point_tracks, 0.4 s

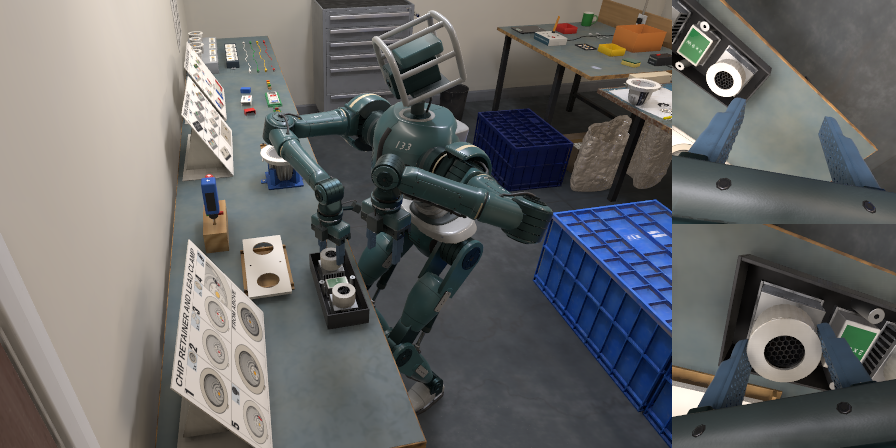R -13 88 1441, 2 83 56, 69 40 -61, 59. L 111 62 1186, 1 82 57, 67 42 -61, 67. Base. Camera 971, 0 -82 -57
0: (329.3, 218.9, 1.373)
1: (321.2, 248.2, 1.464)
2: (340.2, 260.3, 1.417)
10: (385.2, 206.3, 1.117)
11: (396.6, 258.2, 1.159)
12: (369.3, 241.2, 1.213)
base: (0.000, 0.000, 0.000)

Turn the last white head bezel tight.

0: (329.3, 219.3, 1.373)
1: (332.6, 246.7, 1.471)
2: (327.8, 262.4, 1.412)
10: (385.0, 206.4, 1.118)
11: (396.4, 258.3, 1.160)
12: (369.1, 241.3, 1.213)
